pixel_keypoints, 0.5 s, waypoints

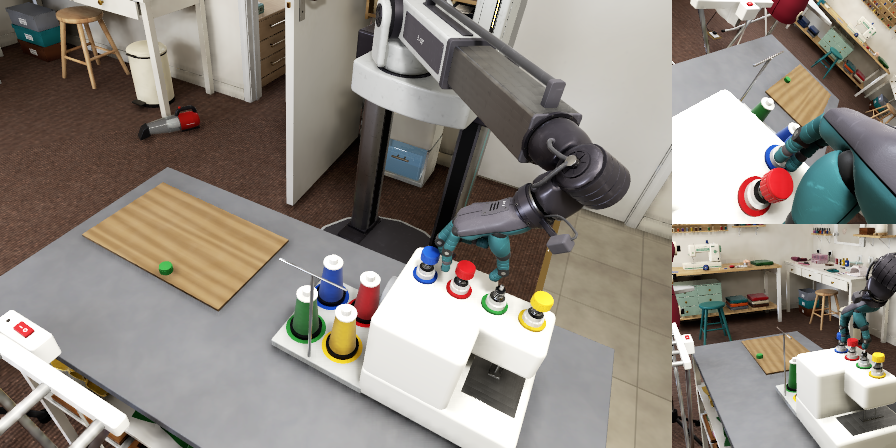R 206 69 747, -6 76 64, -92 -29 26, 60, tips 10 3 121, 24 77 123, 7 77 123, -9 31 78, -18 33 70. Base. Camera 798, 6 -76 -65

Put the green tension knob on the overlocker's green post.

R651453474652554482609537472t505515501i500500500m500501500r500500499l500500500 B500500500
